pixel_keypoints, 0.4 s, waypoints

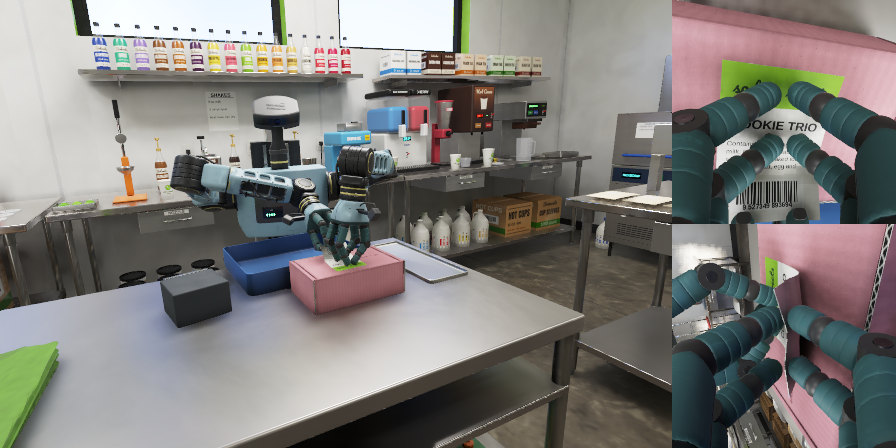R -9 49 969, 40 62 -68, -17 78 61, 1, tips 19 -7 131, 19 10 132, -19 10 132, -19 -9 130. L 23 77 909, -10 98 14, -80 0 -60, 3, tips 19 10 131, 19 -9 131, -19 -8 130, -19 10 131. Base. Camera 390, -5 -97 -24

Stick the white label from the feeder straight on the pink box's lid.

R474475514492510511489531529t500485500i500512499m500518497r500487501 L515475500504551498514551503t500500500i500498501m500491503r500501501 B500500500
